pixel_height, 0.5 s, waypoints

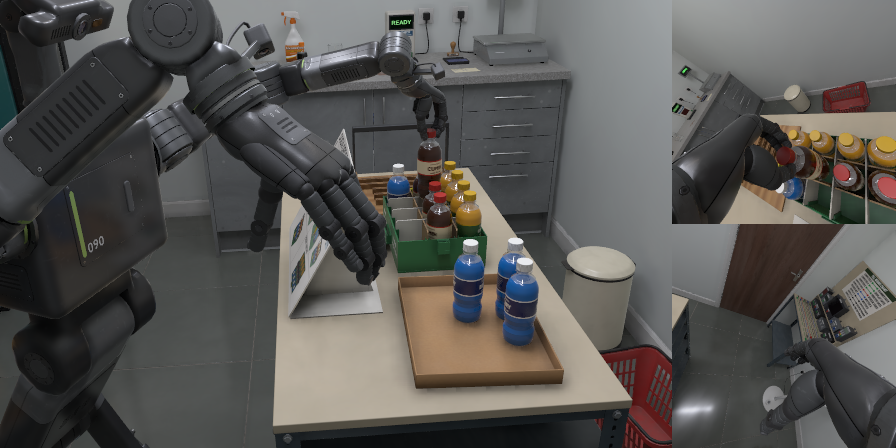R -31 272 523, 0 100 0, 92 0 -38, 96, tips 15 -12 123, 21 106 124, 4 106 125, -13 107 122, -28 104 102. L 199 457 1440, -1 100 0, -72 -1 -69, 21, tips 15 -30 124, 24 -66 125, 6 -65 125, -10 -42 56, -22 -42 51. Base. Camera 731, -2 43 90, 100 4 0

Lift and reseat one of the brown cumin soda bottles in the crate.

R312249459 L428140256499500500485t501487497i499506498m500507498r500500500l500500500 B500500500
